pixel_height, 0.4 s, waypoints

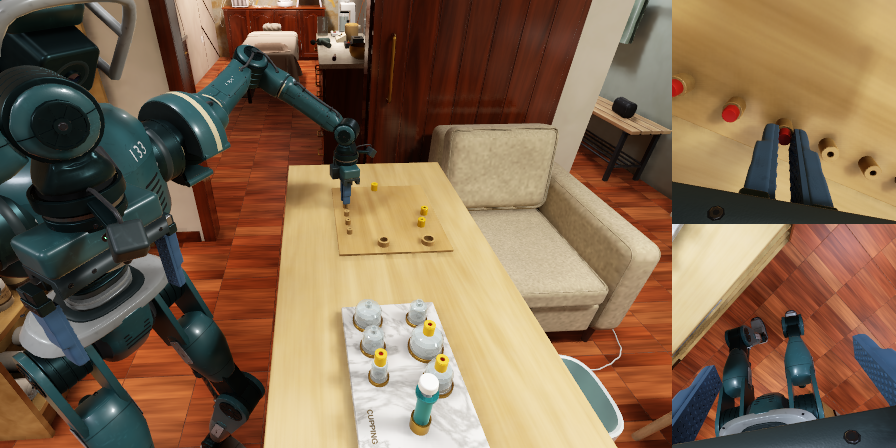R -215 306 286, 0 100 0, -48 0 -88, 110. L 31 597 1003, 0 100 0, 29 0 -96, 11. Base. Camera 637, 0 57 82, 100 0 0

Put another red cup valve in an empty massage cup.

L345192059500500500496 B500500500
